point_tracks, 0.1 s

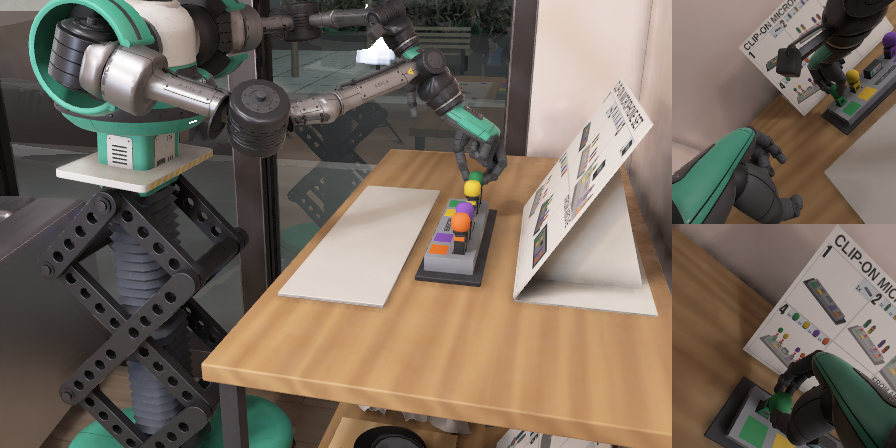R 261 -90 1295, 0 93 36, 96 10 -25, 19, tips 15 29 124, 23 61 125, 5 64 124, -10 43 55, -22 42 50. L 195 -232 1467, 1 94 34, -90 -14 42, 28, tips 15 -17 124, 15 -77 125, 7 -43 74, -10 -40 66, -22 -39 60. Base. Camera 1312, -1 -94 -34
0: (480.8, 109.7, 1.251)
1: (465.4, 173.2, 1.300)
2: (486.8, 174.9, 1.290)
3: (0.015, 0.029, 0.124)
4: (0.023, 0.061, 0.125)
5: (0.005, 0.064, 0.124)
6: (-0.010, 0.043, 0.055)
7: (-0.022, 0.042, 0.050)
10: (429.9, 53.7, 1.426)
11: (417.1, 111.5, 1.477)
12: (439.2, 113.2, 1.456)
13: (0.015, -0.017, 0.124)
14: (0.015, -0.077, 0.125)
15: (0.007, -0.043, 0.074)
16: (-0.010, -0.040, 0.066)
17: (-0.022, -0.039, 0.060)
base: (0.000, 0.000, 0.000)

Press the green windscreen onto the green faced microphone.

0: (480.7, 108.6, 1.250)
1: (469.2, 172.5, 1.297)
2: (482.6, 173.6, 1.291)
3: (0.017, 0.052, 0.115)
4: (0.021, 0.050, 0.121)
5: (0.005, 0.052, 0.119)
6: (-0.010, 0.043, 0.056)
7: (-0.021, 0.042, 0.051)
10: (429.4, 53.3, 1.426)
11: (416.8, 111.2, 1.477)
12: (438.7, 112.8, 1.456)
17: (-0.021, -0.039, 0.059)
